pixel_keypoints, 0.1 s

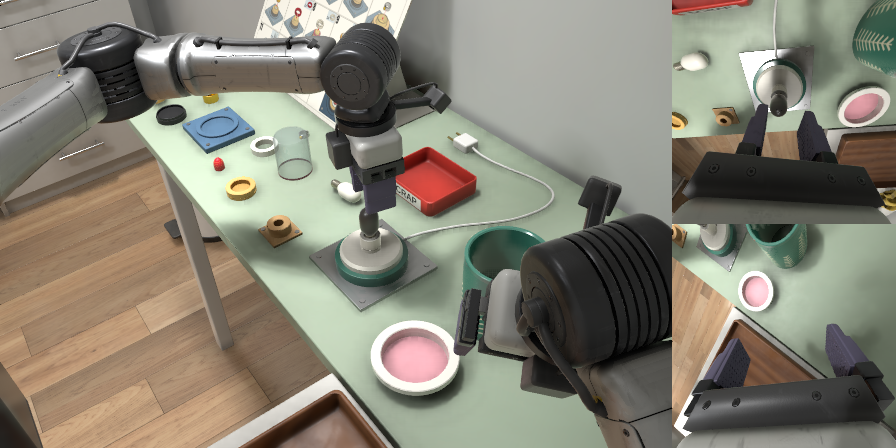R 158 98 527, 3 35 94, 98 19 -10, 94. L 48 -43 813, 12 75 65, 31 60 -74, 39. Base. Camera 635, -9 -75 -65

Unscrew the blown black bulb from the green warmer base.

R737627499 L525333512538473511523435510 B500500500
